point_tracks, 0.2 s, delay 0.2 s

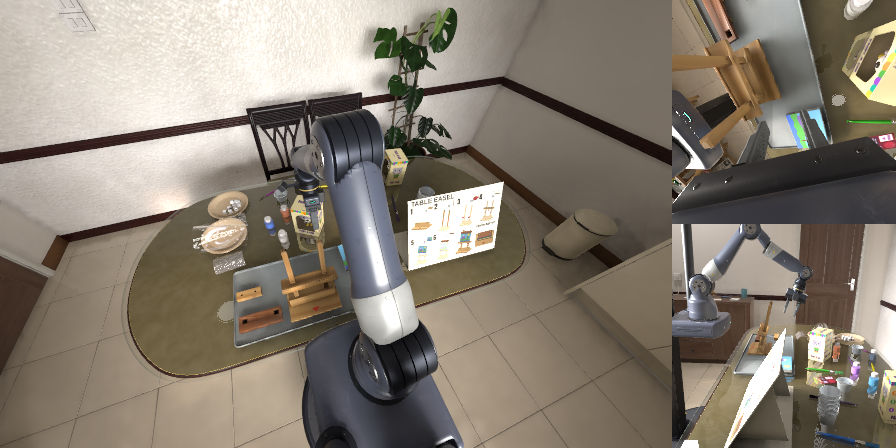R -74 -7 777, 9 83 55, -23 -52 82, 46. Base. Camera 852, 0 -63 -78
0: (308.4, 189.4, 0.711)
1: (315.1, 226.0, 0.751)
2: (312.2, 216.2, 0.804)
base: (0.000, 0.000, 0.000)

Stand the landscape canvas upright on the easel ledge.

0: (332.9, 188.6, 0.820)
1: (339.2, 221.5, 0.842)
2: (335.0, 215.1, 0.901)
